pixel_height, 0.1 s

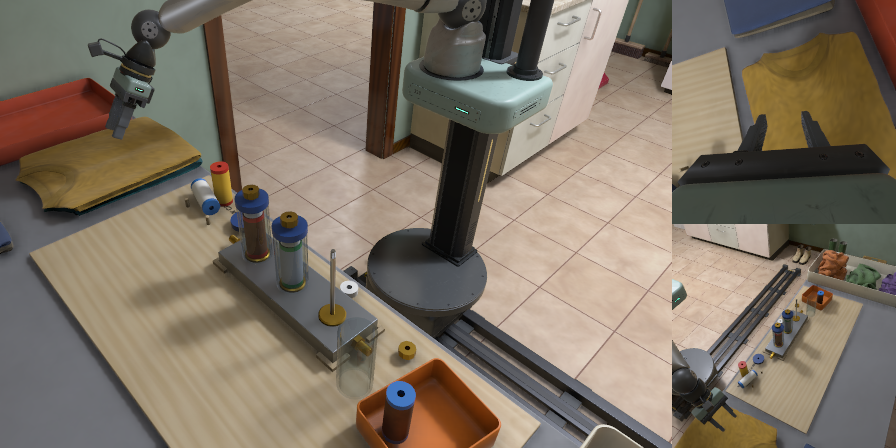R -470 559 1017, -42 83 -36, -55 9 83, 48. Base. Camera 688, 1 63 78, 100 -1 0

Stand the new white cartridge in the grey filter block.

R119130126492510488500 B500500500
